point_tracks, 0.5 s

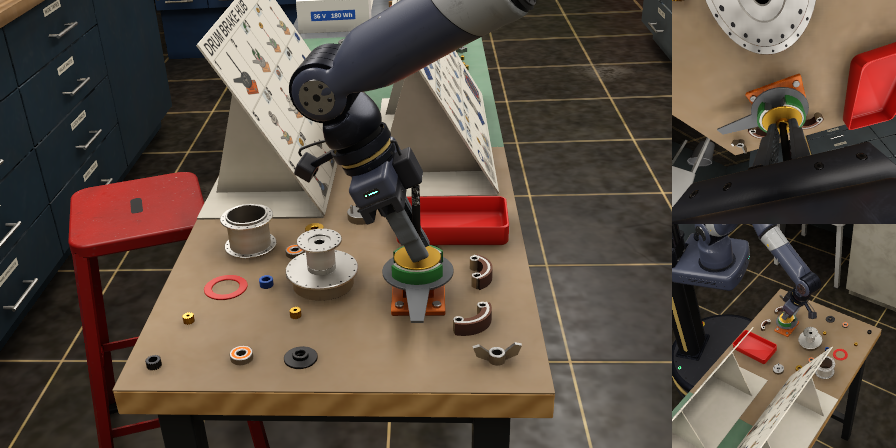R 97 25 982, 47 80 38, 14 -49 86, 17. Camera 573, -7 -87 -48
0: (370.0, 160.4, 0.937)
1: (415.4, 251.7, 0.966)
2: (417.0, 236.0, 0.998)

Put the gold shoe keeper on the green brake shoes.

0: (369.5, 159.5, 0.936)
1: (414.8, 253.4, 0.960)
2: (416.9, 232.7, 1.002)
